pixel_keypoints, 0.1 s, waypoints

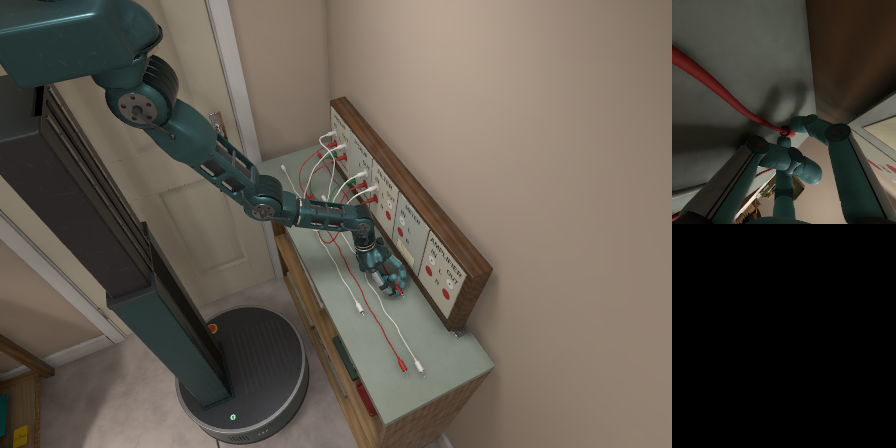R 174 185 1151, 61 78 13, 44 -19 -88, 26, tips 0 30 106, 15 8 152, -15 9 153. Base. Camera 1864, -2 -64 -77

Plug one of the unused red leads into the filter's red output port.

R534548503555597498560596513t500500500i481489488m520489487 B500500500
